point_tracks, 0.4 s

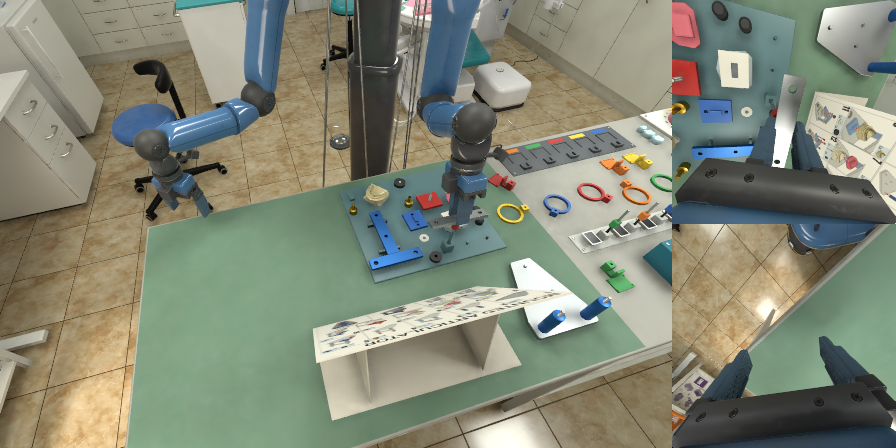R -420 -46 944, 4 62 79, 96 20 -21, 94. L 288 -21 771, 10 78 62, 21 59 -78, 25. Base. Camera 761, -4 -62 -79
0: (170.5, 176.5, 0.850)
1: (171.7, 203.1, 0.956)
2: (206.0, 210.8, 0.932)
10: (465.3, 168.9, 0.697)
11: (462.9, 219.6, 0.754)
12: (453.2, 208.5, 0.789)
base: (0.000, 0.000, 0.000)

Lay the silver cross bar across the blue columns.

0: (170.7, 176.1, 0.850)
1: (171.8, 202.8, 0.956)
2: (206.2, 210.4, 0.932)
10: (518.0, 184.7, 0.602)
11: (511.2, 241.2, 0.658)
12: (499.1, 229.8, 0.689)
